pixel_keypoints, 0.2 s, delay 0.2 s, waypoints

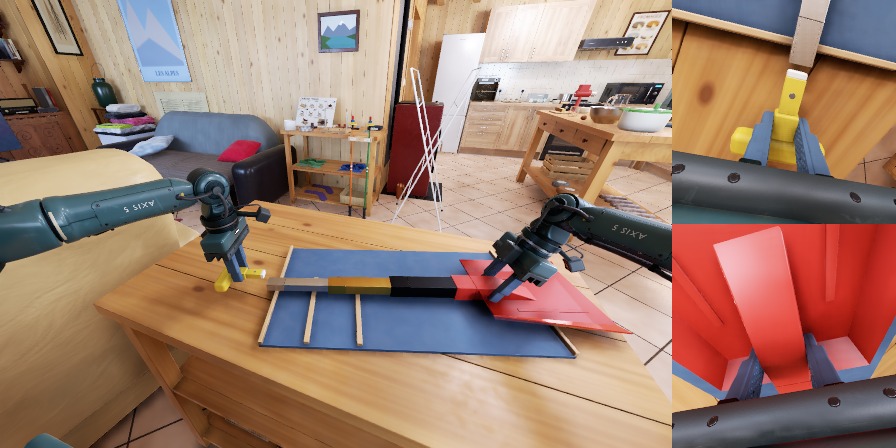R 343 143 551, -40 78 48, -4 50 -86, 42. L -219 109 563, 9 86 50, -5 50 -86, 24. Base. Camera 435, 0 -86 -50

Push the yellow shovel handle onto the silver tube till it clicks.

R693535500646581494657606509 L386521517401590534405581498 B500500500
